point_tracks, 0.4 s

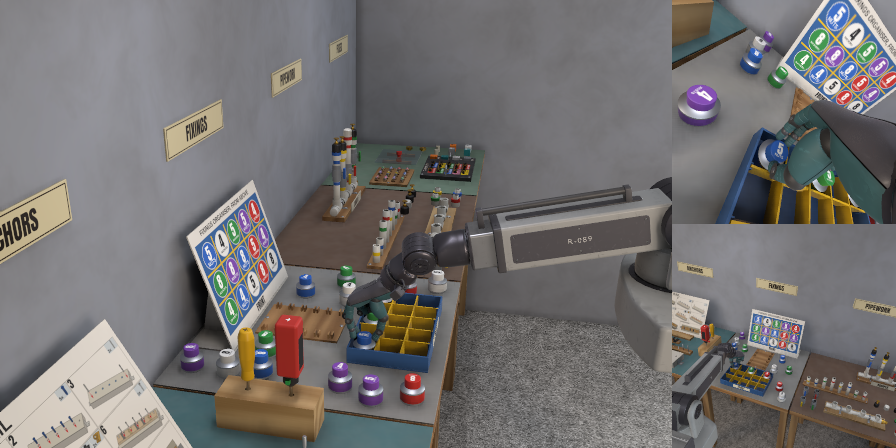R 61 236 1536, 1 93 37, -92 -14 37, 32, tips 15 23 122, 24 70 123, 6 69 123, -8 29 65, -17 31 56. Base. Camera 1639, -1 -93 -36
0: (363.5, 282.1, 1.492)
1: (374.4, 334.2, 1.527)
2: (352.1, 329.5, 1.546)
3: (0.015, 0.023, 0.122)
4: (0.024, 0.070, 0.123)
5: (0.006, 0.069, 0.123)
6: (-0.008, 0.029, 0.065)
7: (-0.017, 0.031, 0.056)
base: (0.000, 0.000, 0.000)

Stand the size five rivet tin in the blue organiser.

0: (364.4, 277.3, 1.450)
1: (377.2, 330.4, 1.486)
2: (351.5, 327.0, 1.501)
3: (0.015, 0.022, 0.122)
4: (0.024, 0.072, 0.123)
5: (0.006, 0.073, 0.123)
6: (-0.009, 0.030, 0.074)
7: (-0.017, 0.031, 0.064)
